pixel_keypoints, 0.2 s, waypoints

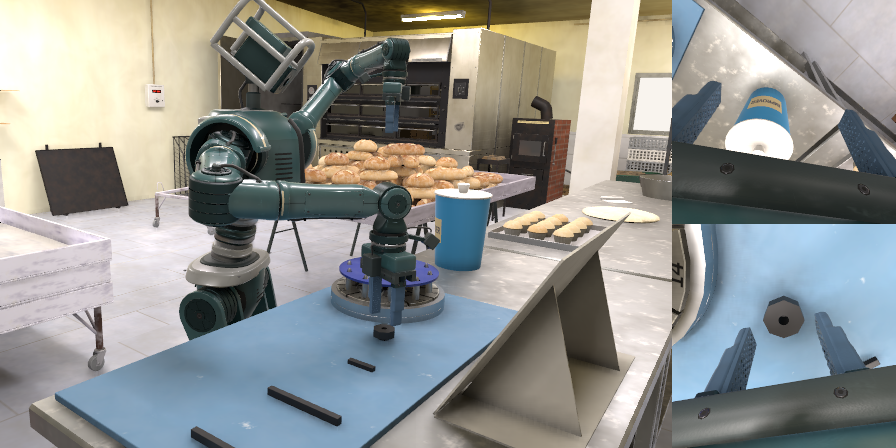R 90 163 1028, -3 98 21, 49 20 -85, 56. L 156 -268 1558, -3 98 21, 21 -20 96, 110. Base. Camera 436, 3 -98 -21

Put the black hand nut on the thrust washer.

R550544502534629497560647507 L557289500
